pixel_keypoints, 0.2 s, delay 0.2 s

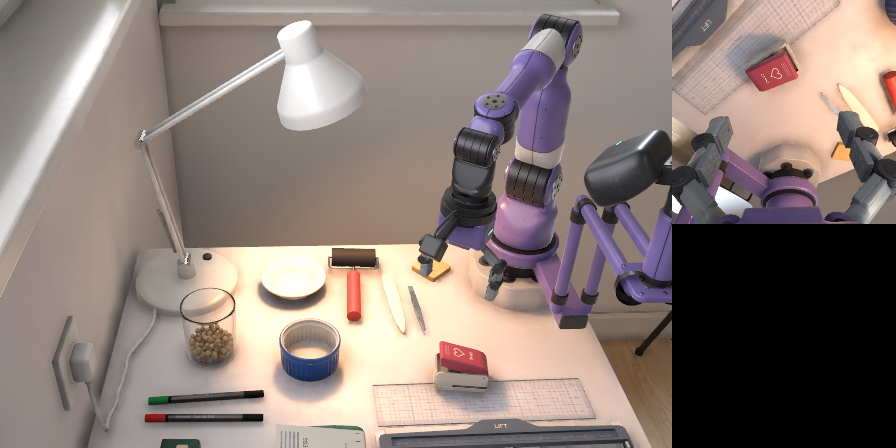R 163 82 1018, -2 83 56, -85 -31 43, 82. Camera 810, 2 -83 -56

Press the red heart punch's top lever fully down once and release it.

done
